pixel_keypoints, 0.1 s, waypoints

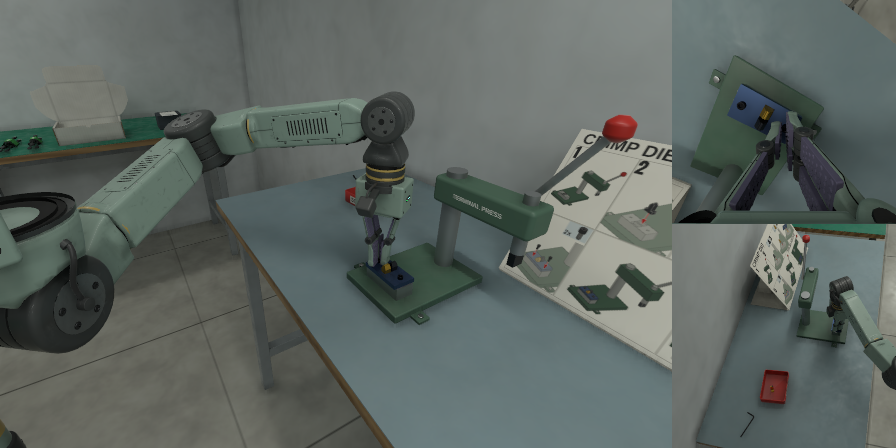R 82 56 642, 1 88 47, -87 -22 44, 5. Base. Camera 416, -1 -88 -47

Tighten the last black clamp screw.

R547454500547547499539541501 B500500500
